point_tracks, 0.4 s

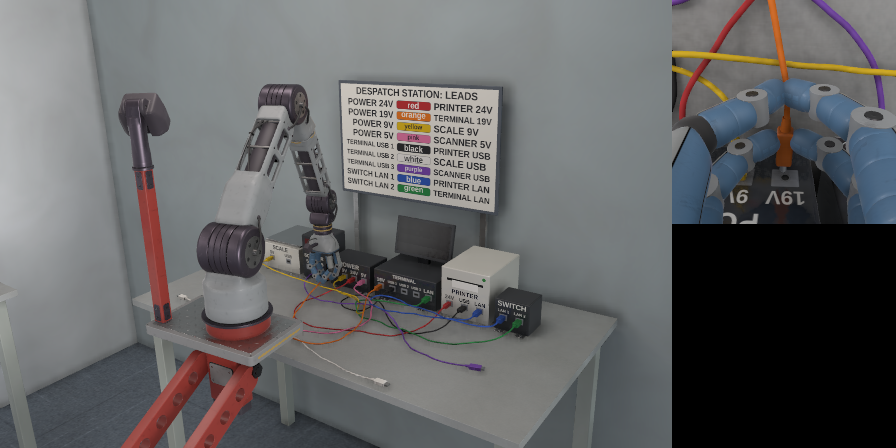R -35 168 2095, 4 95 30, -83 -14 54, 0, tips 18 -5 147, 18 6 147, -18 11 146, -18 -11 145. Base. Camera 1661, -4 -95 -31
0: (322.3, 240.3, 2.058)
1: (326.7, 276.7, 2.089)
2: (321.5, 275.5, 2.100)
3: (0.018, -0.005, 0.147)
4: (0.018, 0.006, 0.147)
5: (-0.018, 0.011, 0.146)
6: (-0.018, -0.011, 0.145)
base: (0.000, 0.000, 0.000)

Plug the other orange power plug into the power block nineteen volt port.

0: (325.4, 238.8, 2.072)
1: (329.6, 274.9, 2.103)
2: (324.4, 273.8, 2.113)
3: (0.019, 0.019, 0.133)
4: (0.018, -0.027, 0.126)
5: (-0.018, -0.019, 0.128)
6: (-0.018, 0.019, 0.128)
